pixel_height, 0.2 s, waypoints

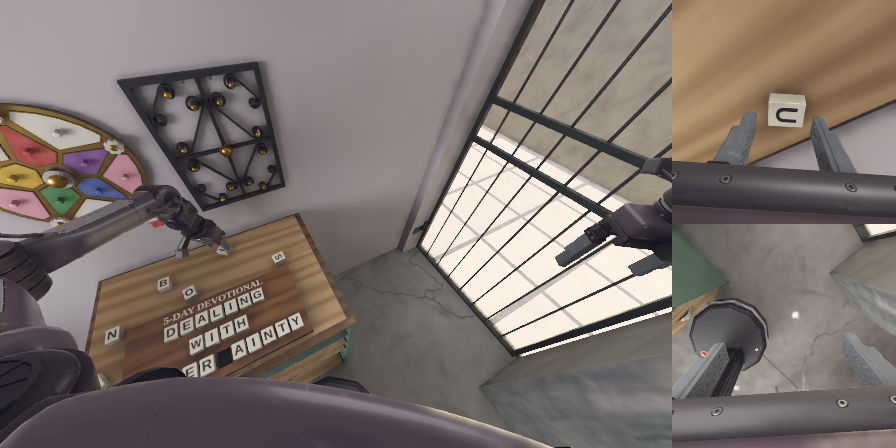R 467 346 200, 0 100 0, 99 0 -16, 110. L -416 656 452, 4 98 20, -98 0 20, 52. Base. Camera 726, 0 77 64, 100 0 0

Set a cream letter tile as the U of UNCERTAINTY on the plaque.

R601263380500500500500 L218244067500498499500
